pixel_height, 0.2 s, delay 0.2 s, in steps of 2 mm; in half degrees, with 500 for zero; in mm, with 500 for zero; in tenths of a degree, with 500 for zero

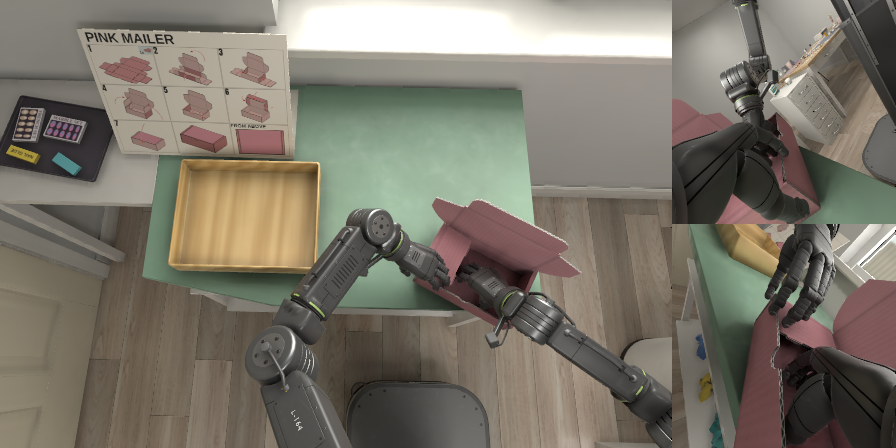R 293 1034 150, -1 100 1, -53 -1 85, 56, tips 14 4 104, 18 73 105, 3 73 105, -11 74 102, -23 74 92. L 177 985 169, 23 97 -13, -87 26 42, 59, tips 12 -7 105, 18 -71 106, 2 -86 107, -10 -73 102, -23 -74 92. Base. Camera 1829, 0 96 28, 100 0 0

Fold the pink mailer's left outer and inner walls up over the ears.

R470291396500500500499t500501500i500500500m499501500l499500499 L426269422502495504494t500500500i500499500m502516498r500501500l500500500 B500500500
